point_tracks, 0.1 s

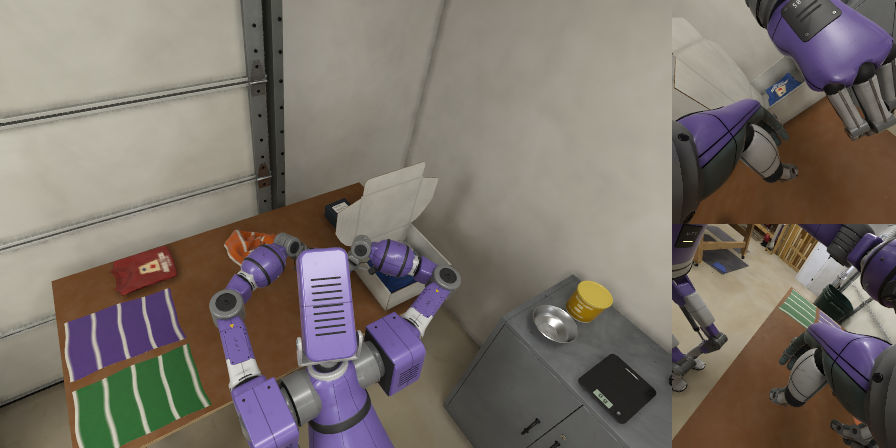R -13 256 1417, -8 71 70, -86 31 -41, 40, tips 15 19 124, 21 74 126, 4 74 126, -13 75 121. L -78 183 1485, -7 71 70, -86 31 -40, 40, tips 15 -19 124, 21 -74 125, 4 -74 126, -13 -75 122. Base. Camera 1390, 8 -71 -70
0: (334.1, 274.2, 1.333)
1: (338.6, 292.0, 1.430)
2: (324.1, 298.4, 1.405)
3: (0.015, 0.019, 0.124)
4: (0.021, 0.074, 0.126)
5: (0.004, 0.074, 0.126)
6: (-0.013, 0.075, 0.121)
10: (315.2, 250.8, 1.401)
11: (306.9, 275.0, 1.473)
12: (321.0, 269.2, 1.497)
13: (0.015, -0.019, 0.124)
14: (0.021, -0.074, 0.125)
15: (0.004, -0.074, 0.126)
16: (-0.013, -0.075, 0.122)
base: (0.000, 0.000, 0.000)

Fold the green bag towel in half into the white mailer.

0: (334.1, 274.2, 1.333)
1: (338.6, 291.9, 1.430)
2: (324.0, 298.4, 1.405)
3: (0.015, 0.020, 0.124)
5: (0.004, 0.073, 0.126)
6: (-0.012, 0.075, 0.121)
10: (315.2, 250.8, 1.401)
11: (306.8, 275.0, 1.473)
12: (321.0, 269.2, 1.497)
15: (0.004, -0.073, 0.125)
base: (-0.002, 0.035, 0.000)
